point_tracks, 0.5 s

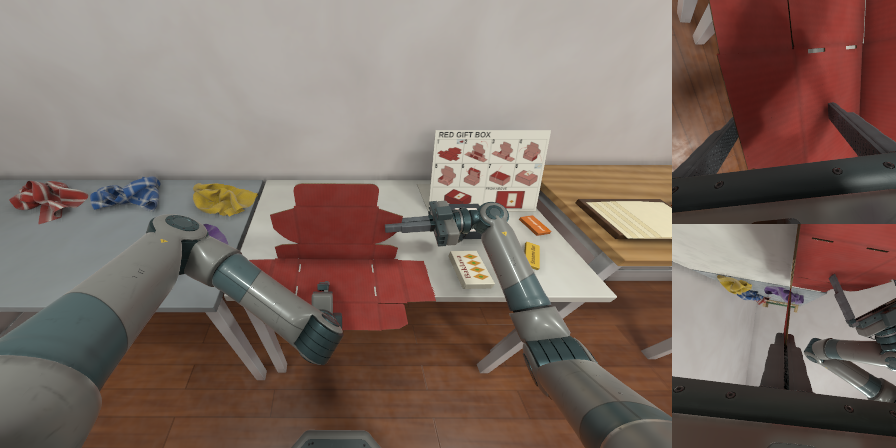R 149 7 690, -98 8 16, -6 71 -70, 2. L -31 244 709, 0 14 99, -1 -99 14, 128. Base. Head 0 43. Camera 1437, 0 -73 -69
0: (433.1, 222.1, 0.671)
1: (387.8, 222.8, 0.698)
2: (388.5, 228.4, 0.682)
10: (322.0, 318.2, 0.590)
11: (324.1, 281.7, 0.719)
12: (324.1, 335.3, 0.698)
base: (0.000, 0.000, 0.000)
head: (0.006, 0.756)

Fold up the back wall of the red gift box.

0: (426.7, 210.2, 0.705)
1: (384.6, 211.4, 0.762)
2: (383.6, 216.7, 0.715)
10: (322.1, 317.7, 0.595)
11: (324.6, 283.3, 0.727)
12: (324.0, 337.0, 0.700)
